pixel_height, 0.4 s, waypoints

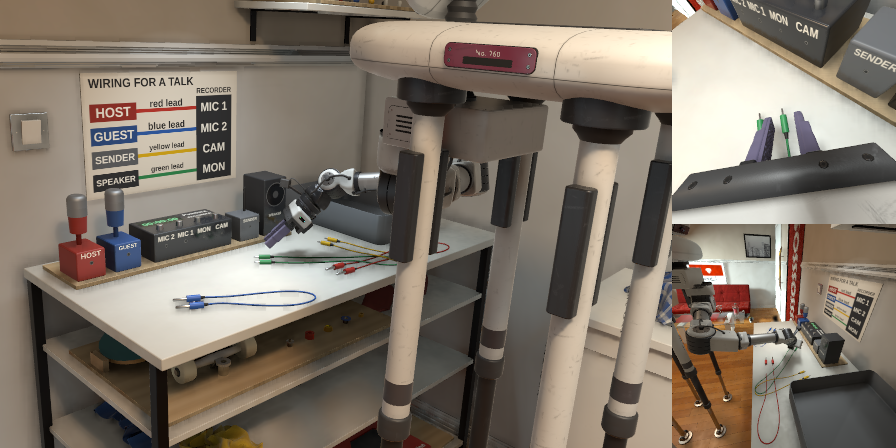R -144 551 1647, -71 70 -12, -16 0 99, 29. Base. Camera 600, 2 29 96, 100 -5 0

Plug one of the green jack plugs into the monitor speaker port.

R267253013500500500500
